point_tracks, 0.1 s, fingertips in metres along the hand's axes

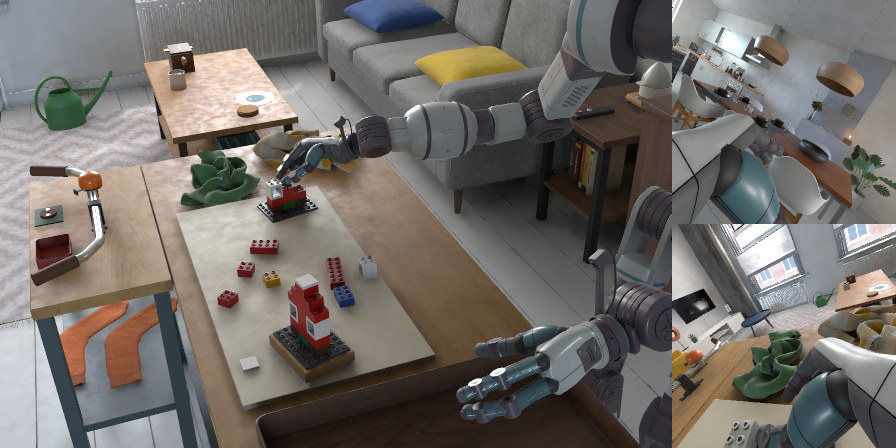R -125 -116 2038, -71 71 0, -42 -42 81, 23, tips 36 28 153, 22 89 155, 8 54 93. L 194 202 1085, -89 26 38, 30 -31 90, 119, tips 21 14 152, 30 -130 154, 6 -130 154. Base. Camera 1030, -4 -85 -52
0: (319.1, 144.0, 2.038)
1: (288.8, 180.6, 2.021)
2: (282.5, 174.2, 2.056)
3 thumb: (0.036, 0.028, 0.153)
4 index: (0.022, 0.089, 0.155)
5 middle: (0.008, 0.054, 0.093)
10: (566.8, 354.2, 1.039)
11: (484.9, 349.0, 1.148)
12: (471.1, 398.1, 1.022)
13 thumb: (0.021, 0.014, 0.152)
14 index: (0.030, -0.130, 0.154)
15 middle: (0.006, -0.130, 0.154)
base: (0.000, 0.000, 0.000)

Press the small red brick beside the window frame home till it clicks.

0: (319.6, 145.7, 2.043)
1: (289.8, 182.7, 2.027)
2: (283.3, 175.9, 2.063)
3 thumb: (0.017, 0.026, 0.153)
4 index: (0.023, 0.088, 0.155)
10: (564.6, 354.0, 1.040)
11: (483.1, 349.0, 1.149)
12: (468.9, 398.1, 1.023)
13 thumb: (0.021, 0.013, 0.152)
